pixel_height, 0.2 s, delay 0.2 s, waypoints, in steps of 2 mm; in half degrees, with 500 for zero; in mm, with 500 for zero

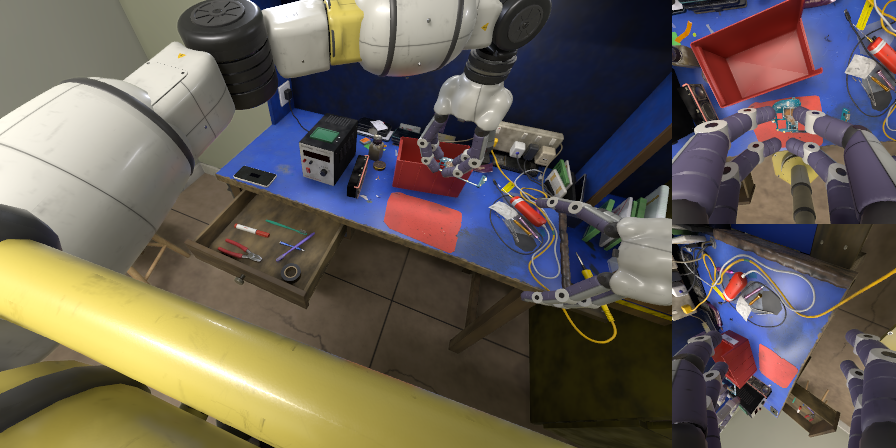R 517 532 342, -20 78 60, -21 56 -80, 202, tips 30 -117 235, 29 117 235, -29 117 235, -29 -117 235. L 306 454 588, 2 100 9, 83 4 -56, 27, tips 30 26 234, 29 -27 234, -29 -16 231, -29 16 231. Camera 1402, 0 78 63, 100 0 0

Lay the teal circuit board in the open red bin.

R547251435500501500500t500500500i500500500m500500500r500500500 L437140474510470499485t500493498i500511496m500500500r500500499
